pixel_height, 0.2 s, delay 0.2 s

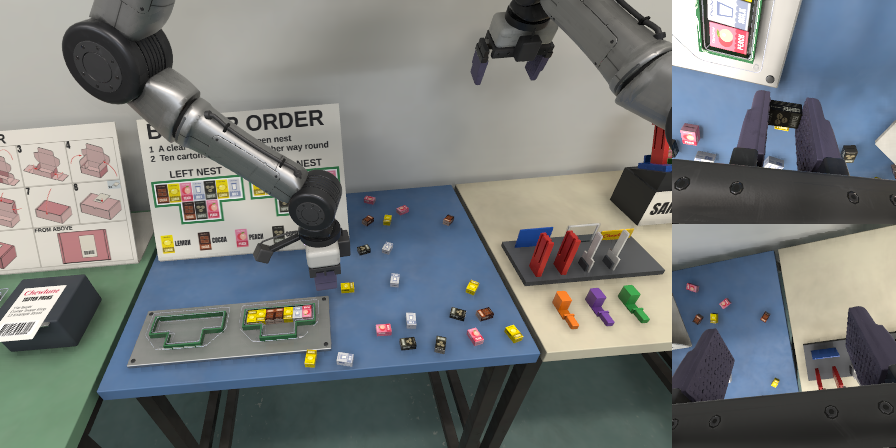R 301 252 742, -2 93 37, 100 0 6, 94. L -52 521 491, 0 100 0, -13 0 99, 25. Base. Camera 576, -4 63 78, 100 6 0

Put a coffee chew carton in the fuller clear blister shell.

R504070324500500500500 L284302054500505500495 B500500500
